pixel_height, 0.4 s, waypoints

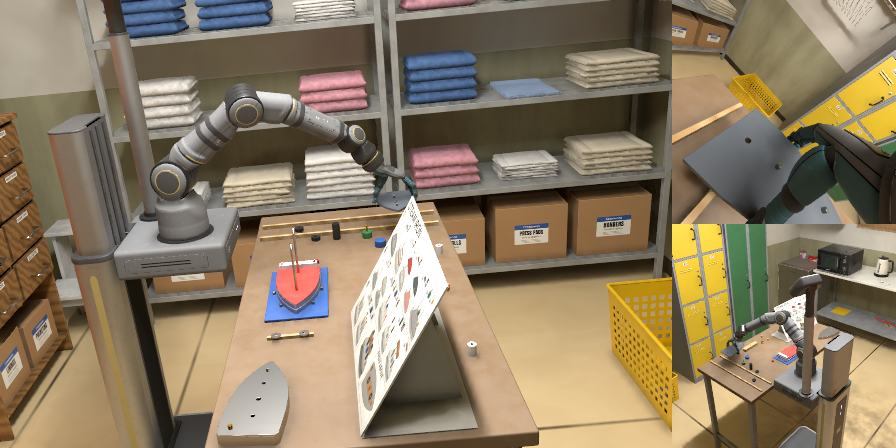R 108 627 1767, 1 100 0, 100 -1 1, 81, tips 13 -17 100, 18 94 101, 3 92 104. Base. Camera 728, -3 36 93, 100 9 0

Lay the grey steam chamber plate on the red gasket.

R368202131500500501500t500508502i500493503m500495501 B500500500
